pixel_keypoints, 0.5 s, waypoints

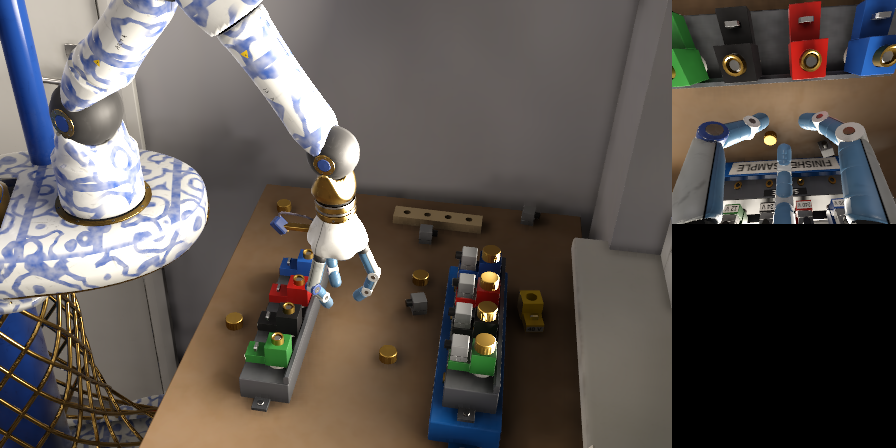R 7 104 1304, 4 81 59, 70 -45 56, 40, tips 0 -28 146, 24 14 147, -24 14 146. Base. Camera 1758, 0 -82 -58

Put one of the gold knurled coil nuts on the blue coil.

R567472580562575572566546578t500500500i500500500m500500500 B500500500
